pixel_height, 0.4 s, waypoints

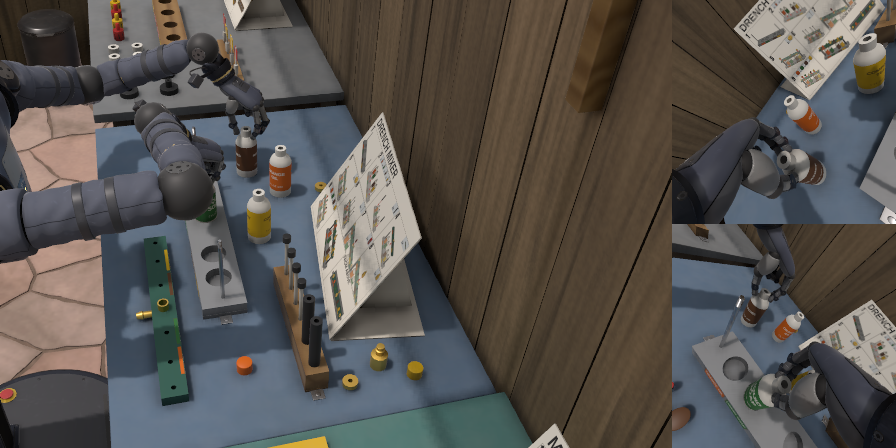R -238 997 1321, 0 100 0, 80 0 60, 16, tips 15 29 124, 24 61 126, 6 59 125, -11 43 56, -22 42 51. L -165 1007 1535, 0 100 0, -98 0 22, 29, tips 15 -23 125, 24 -67 126, 6 -68 125, -10 -40 66, -22 -39 60. Base. Camera 1129, 3 64 77, 100 -5 0

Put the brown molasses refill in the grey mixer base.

R203179131500500500485t503524492i498485494m500491496r500500500l501499500 L245131121500500500487t499492500i500504500m500508500r500500500l501500500 B500500500
